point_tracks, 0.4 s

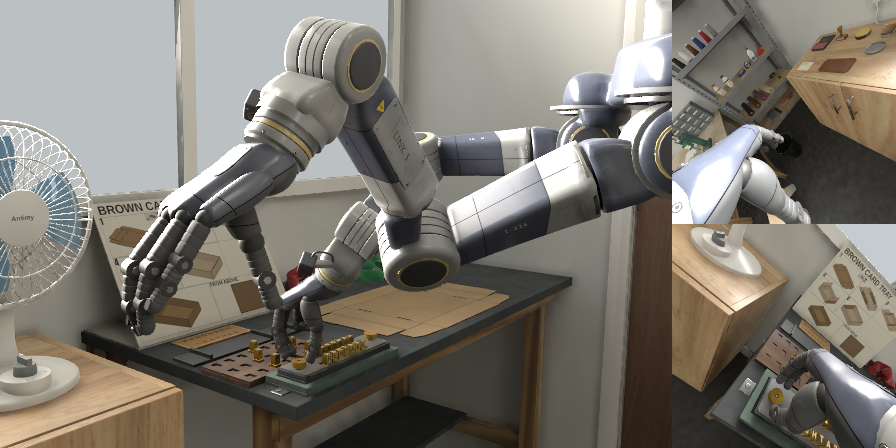R -59 207 1072, 0 99 13, -80 -8 59, 30, tips 16 24 125, 24 69 126, 7 69 125, -10 40 66, -21 39 59. L -107 68 556, -1 99 13, 85 -6 52, 96, tips 15 12 123, 21 -106 124, 4 -106 125, -13 -107 122, -28 -104 102. Base. Camera 406, 1 -99 -13
0: (298.1, 278.2, 1.056)
1: (310.3, 354.0, 1.058)
2: (286.6, 348.0, 1.087)
3: (0.016, 0.024, 0.125)
4: (0.024, 0.069, 0.126)
5: (0.007, 0.069, 0.125)
6: (-0.010, 0.040, 0.066)
7: (-0.021, 0.039, 0.059)
10: (205.0, 160.1, 0.540)
11: (270.1, 295.7, 0.586)
12: (137.8, 313.1, 0.526)
13: (0.015, 0.012, 0.123)
14: (0.021, -0.106, 0.124)
15: (0.004, -0.106, 0.125)
16: (-0.013, -0.107, 0.122)
17: (-0.028, -0.104, 0.102)
base: (0.000, 0.000, 0.000)

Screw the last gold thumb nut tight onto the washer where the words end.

0: (297.7, 284.8, 1.056)
1: (310.6, 360.1, 1.061)
2: (284.1, 355.1, 1.083)
3: (0.015, 0.024, 0.124)
4: (0.023, 0.070, 0.125)
5: (0.007, 0.069, 0.126)
7: (-0.021, 0.039, 0.060)
10: (204.8, 160.3, 0.540)
11: (269.9, 295.9, 0.586)
12: (137.5, 313.3, 0.526)
